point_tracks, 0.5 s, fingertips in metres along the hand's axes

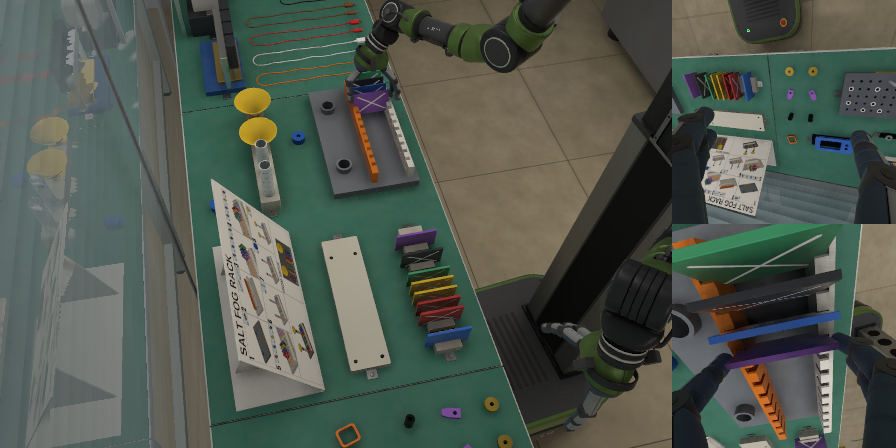R 100 -355 1697, 6 71 70, 99 -10 3, 102, tips 0 -58 145, 12 53 148, -12 69 147. L 356 235 960, -18 36 92, 5 93 -35, 126, tips 0 75 145, 12 -74 147, -12 -74 147. Base. Camera 1299, 0 -56 -83
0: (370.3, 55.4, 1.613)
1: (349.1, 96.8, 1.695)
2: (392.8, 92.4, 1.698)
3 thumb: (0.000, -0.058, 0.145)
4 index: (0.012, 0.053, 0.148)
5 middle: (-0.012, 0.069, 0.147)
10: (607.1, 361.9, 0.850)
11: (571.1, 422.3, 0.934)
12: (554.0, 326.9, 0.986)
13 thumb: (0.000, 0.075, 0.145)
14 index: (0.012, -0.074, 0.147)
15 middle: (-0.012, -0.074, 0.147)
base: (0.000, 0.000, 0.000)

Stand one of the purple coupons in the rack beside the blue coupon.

0: (370.3, 55.5, 1.613)
1: (346.0, 97.2, 1.695)
2: (396.0, 92.2, 1.698)
3 thumb: (0.000, -0.071, 0.144)
4 index: (0.012, 0.064, 0.147)
10: (607.0, 362.1, 0.850)
11: (570.9, 422.3, 0.934)
12: (553.9, 327.0, 0.986)
